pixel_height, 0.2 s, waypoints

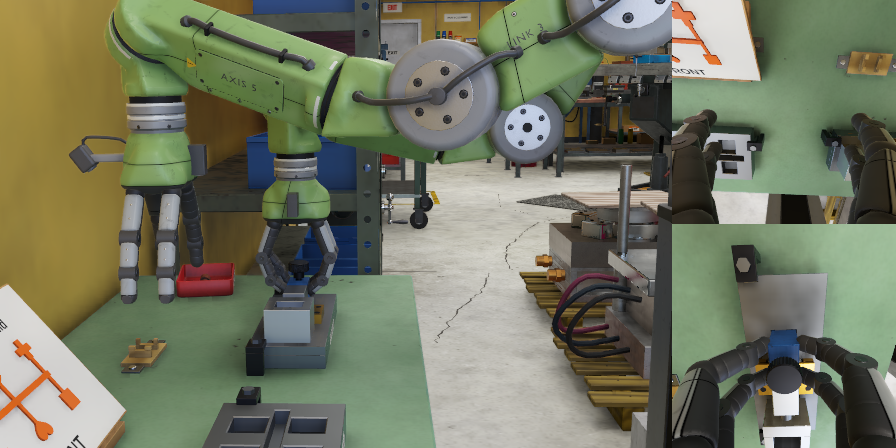R -57 286 1088, 0 100 0, 100 0 -6, 22, tips 18 -19 145, 18 19 145, -18 19 145, -18 -18 145. L -184 201 822, 0 100 0, 3 0 100, 126, tips 18 74 147, 18 -74 147, -18 -74 147, -18 74 147. Base. Camera 353, 0 18 98, 100 2 0

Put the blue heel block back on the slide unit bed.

R298283066500500500487t500499500i500500501m500500501r500500501 L165271152 B500500500
